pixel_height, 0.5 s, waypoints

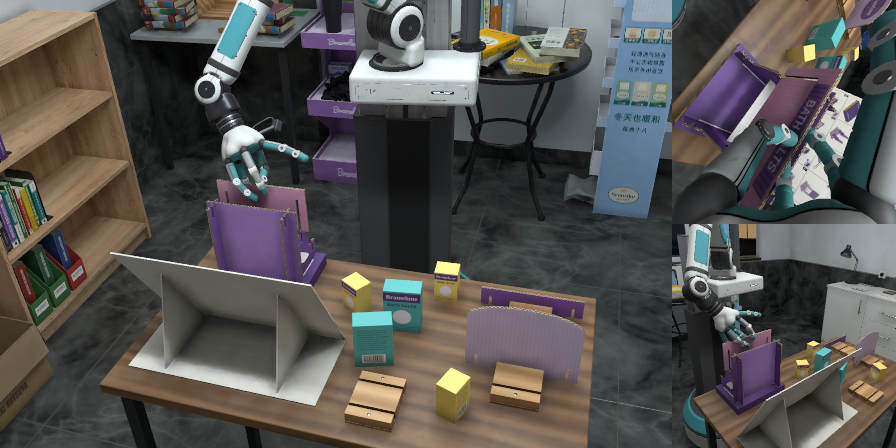R -215 800 1406, 43 76 -49, -49 -26 -83, 32, tips 0 13 131, 110 -36 130, 14 24 149, -18 25 152, -35 -11 147. Base. Camera 1035, -3 54 84, 100 6 0

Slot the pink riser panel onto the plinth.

R266205188500500500485t500512486i501500499m498479492r501491498l499500500 B500500500
